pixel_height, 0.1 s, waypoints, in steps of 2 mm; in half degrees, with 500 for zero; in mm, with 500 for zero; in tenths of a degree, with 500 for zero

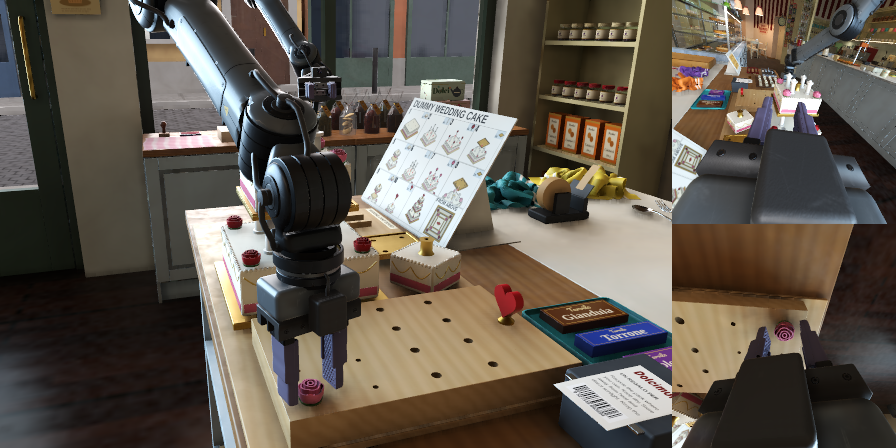R -26 349 514, 0 100 0, -84 0 -54, 44. L -29 111 1187, 8 -4 -100, -100 2 -8, 33. Base. Camera 1182, 0 32 95, 100 0 0

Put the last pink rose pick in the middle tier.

R310387413499501501500 L321090536 B500500500
